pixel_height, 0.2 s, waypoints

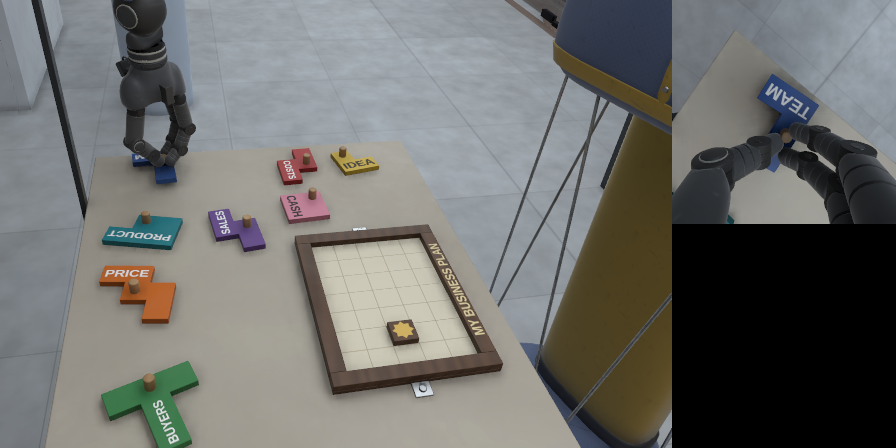R -273 581 938, 1 100 6, 68 -5 73, 0, tips 0 -12 176, 15 15 179, -15 4 175. Camera 620, 4 61 79, 100 -6 0

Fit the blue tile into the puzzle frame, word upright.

R180143087501519501500t500508496i500489496m500500501
